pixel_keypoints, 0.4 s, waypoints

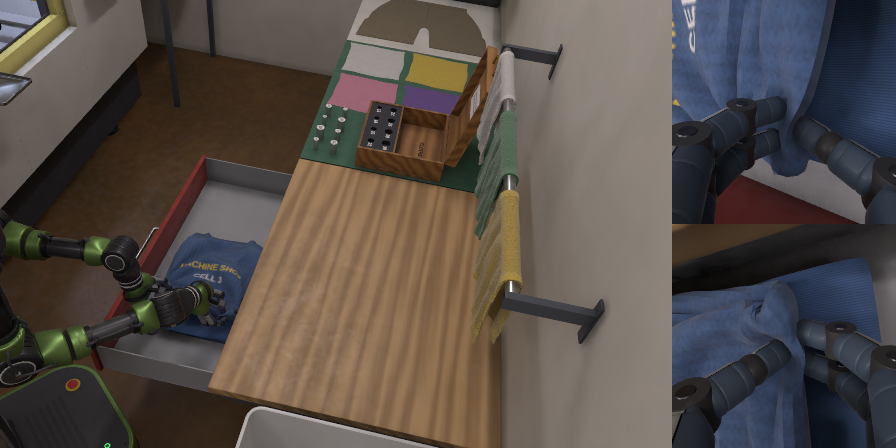R -323 252 1633, 34 47 81, -25 88 -40, 2, tips 0 -4 142, 12 15 146, -12 16 145. L -494 207 1657, 32 28 91, -22 95 -22, 3, tips 0 13 143, 12 -7 146, -12 -7 146. Base. Camera 2128, 9 -70 -71

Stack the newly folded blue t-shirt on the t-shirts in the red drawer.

R363612499386631498385638500t500518490i500483493m500483494 L303597500327613499329606499t500481490i500518491m500516491 B500500500
